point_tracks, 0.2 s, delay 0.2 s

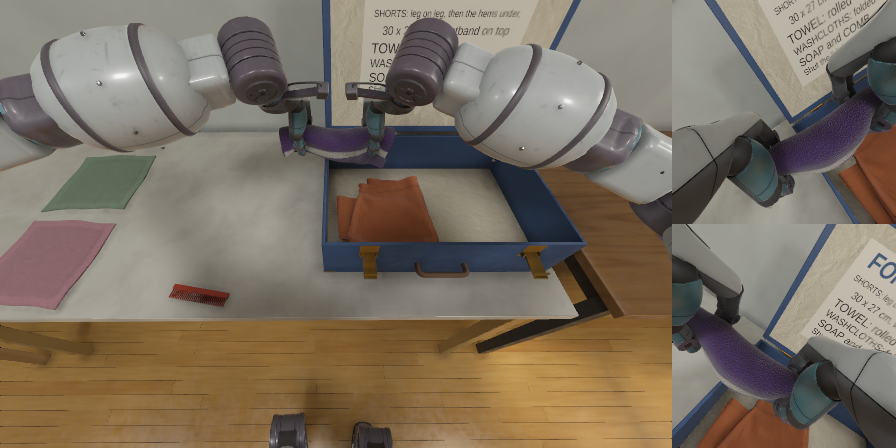R 86 -192 606, -4 59 81, -7 -81 59, 15, tips 23 42 152, 29 76 154, 6 79 153. L -83 -195 605, 4 58 81, -6 81 -58, 19, tips 23 -42 152, 30 -80 154, 6 -82 153. Base. Head 0 54. Camera 625, 0 -58 -81
0: (379.1, 94.9, 0.509)
1: (371.4, 148.9, 0.595)
2: (369.3, 139.9, 0.616)
3: (0.023, 0.042, 0.152)
4: (0.029, 0.076, 0.154)
5: (0.006, 0.079, 0.153)
10: (292.4, 93.8, 0.508)
11: (299.8, 148.3, 0.594)
12: (302.1, 138.4, 0.616)
13: (0.023, -0.042, 0.152)
14: (0.030, -0.080, 0.154)
15: (0.006, -0.082, 0.153)
base: (0.000, 0.000, 0.000)
head: (0.001, 0.950)

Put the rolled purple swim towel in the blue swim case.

0: (379.2, 94.8, 0.509)
1: (371.1, 146.9, 0.599)
2: (369.8, 141.6, 0.612)
3: (0.022, 0.051, 0.150)
4: (0.030, 0.069, 0.152)
5: (0.006, 0.077, 0.153)
10: (292.2, 93.7, 0.508)
11: (300.2, 146.3, 0.598)
12: (301.6, 140.2, 0.612)
13: (0.023, -0.049, 0.150)
14: (0.030, -0.073, 0.152)
15: (0.006, -0.080, 0.153)
base: (0.002, -0.061, 0.001)
head: (0.001, 0.952)
